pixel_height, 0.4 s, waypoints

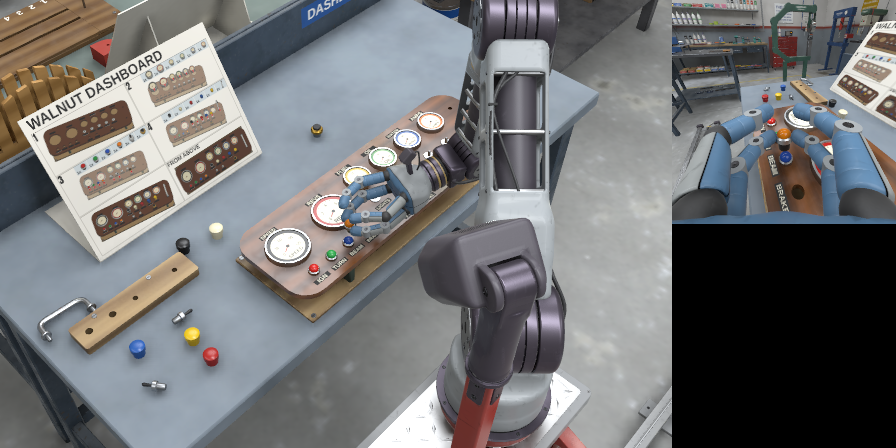R 27 1043 958, -87 19 -45, -46 -2 89, 20, tips 19 -18 146, 18 18 147, -18 16 149, -18 -17 149. Base. Camera 1184, 0 74 67, 100 0 0

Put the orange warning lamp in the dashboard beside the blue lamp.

R365213117492541519499t500500500i500500500m500486495r500515496 B500500500
